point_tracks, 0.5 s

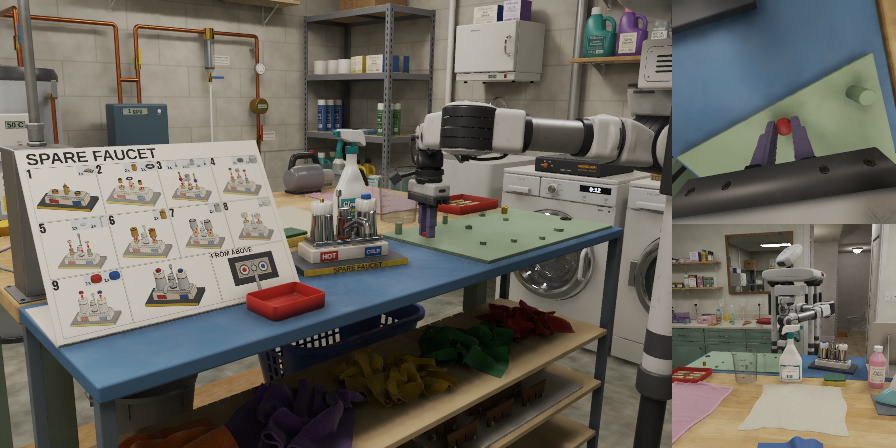R 219 19 1432, 0 98 20, -42 -18 89, 20. Base. Camera 1208, 1 -98 -21
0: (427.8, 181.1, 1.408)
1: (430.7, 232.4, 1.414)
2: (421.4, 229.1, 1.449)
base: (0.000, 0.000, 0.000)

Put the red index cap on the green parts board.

0: (428.0, 187.5, 1.411)
1: (428.5, 237.7, 1.426)
2: (423.9, 236.0, 1.444)
